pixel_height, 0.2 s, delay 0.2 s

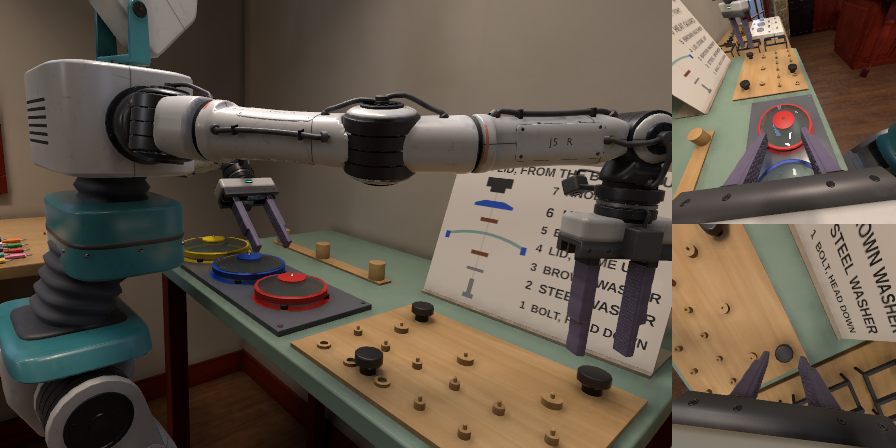R 350 241 503, -1 100 0, 100 1 8, 54. L -124 214 855, 48 64 -59, -78 0 -63, 60. Base. Camera 308, 1 19 98, 100 -4 0

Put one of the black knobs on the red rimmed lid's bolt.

R596361042 B500500500
